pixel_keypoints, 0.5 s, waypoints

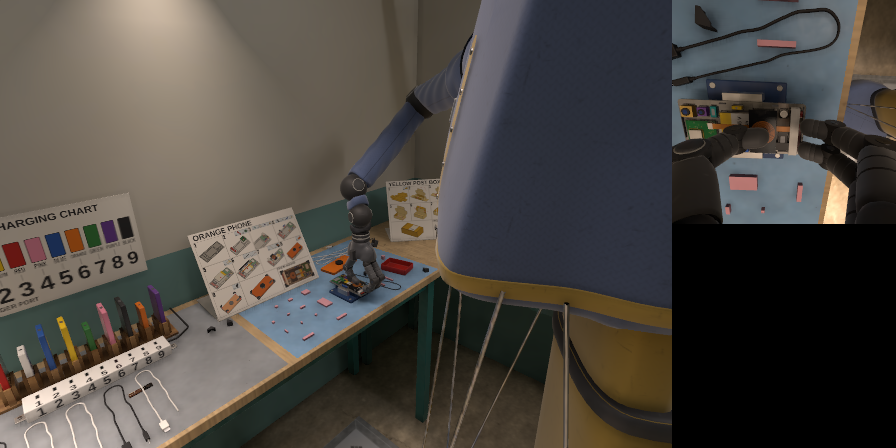R 93 220 1272, 5 94 33, 68 21 -71, 34, tips 0 -29 158, 15 28 160, -15 28 160. Base. Camera 676, -5 -94 -33

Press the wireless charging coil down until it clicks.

R524550503519591505532600500t500499500i500500500m500500500 B500500500
